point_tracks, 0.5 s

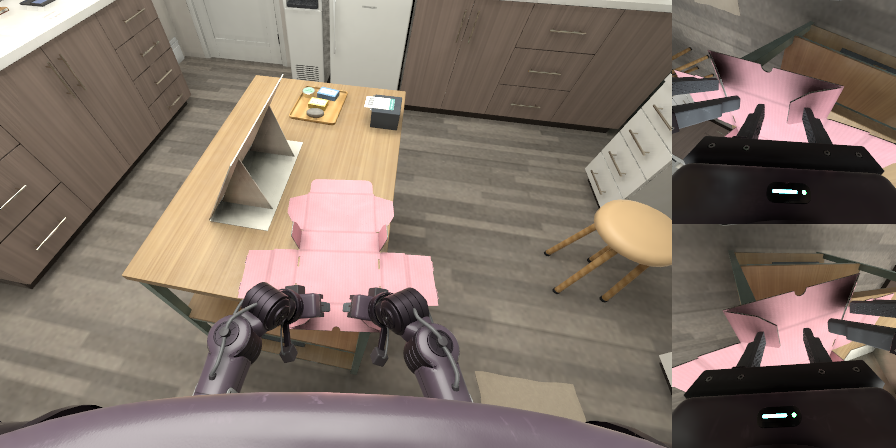R 55 206 717, -31 25 92, -94 -23 -26, 54. L -53 203 720, 34 28 90, -94 17 30, 55. Base. Camera 1563, 0 -58 -82
0: (380.8, 309.3, 0.607)
1: (372.2, 311.3, 0.727)
2: (343.7, 306.4, 0.708)
10: (289.1, 306.2, 0.612)
11: (299.0, 308.8, 0.731)
12: (327.4, 306.2, 0.708)
base: (0.000, 0.000, 0.000)

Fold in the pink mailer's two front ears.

0: (379.2, 287.0, 0.573)
1: (384.4, 293.6, 0.690)
2: (347.4, 290.1, 0.683)
10: (283.1, 298.6, 0.556)
11: (275.3, 295.3, 0.681)
12: (324.9, 295.0, 0.665)
